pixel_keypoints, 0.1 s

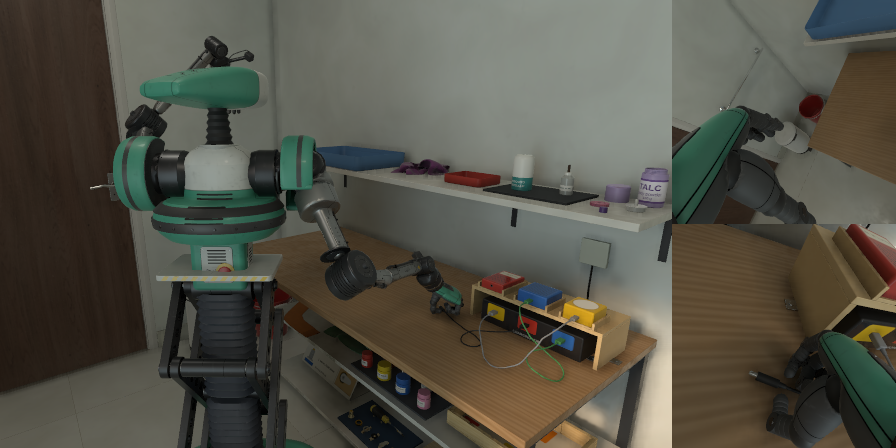R 346 287 1385, -2 89 46, 99 -2 10, 11, tips 17 29 106, 17 65 108, 6 43 74, -10 40 66, -22 39 60. L -363 -401 1538, 1 97 26, -2 26 -97, 96, tips 15 12 123, 21 -106 124, 4 -106 125, -13 -107 122, -28 -104 102. Base. Camera 636, -1 -97 -26

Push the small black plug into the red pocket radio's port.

R612587501603634501611633500t500500500m500500499r500500500l501500499 L395276500 B500500500
